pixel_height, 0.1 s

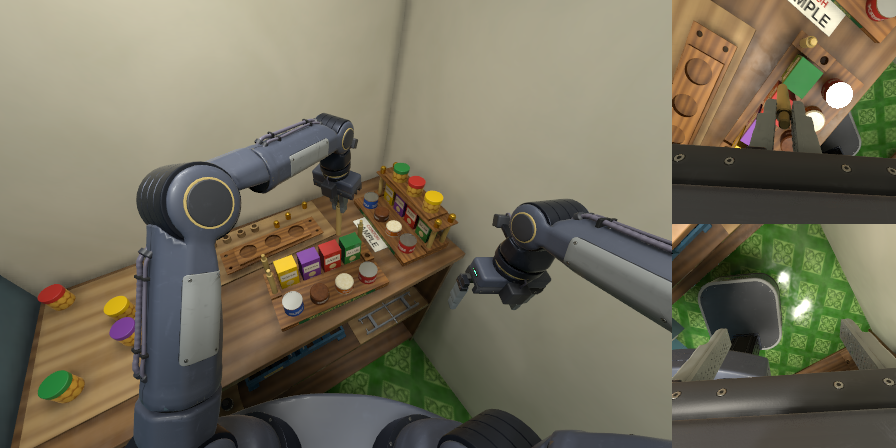R 292 494 254, 0 100 0, 100 0 -1, 110. L 9 490 530, 7 99 11, 84 0 -54, 14. Base. Head 1 46. Camera 726, 0 73 69, 100 0 0

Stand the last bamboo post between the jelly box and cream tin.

R483301232 L360206239501506499486 B500500500
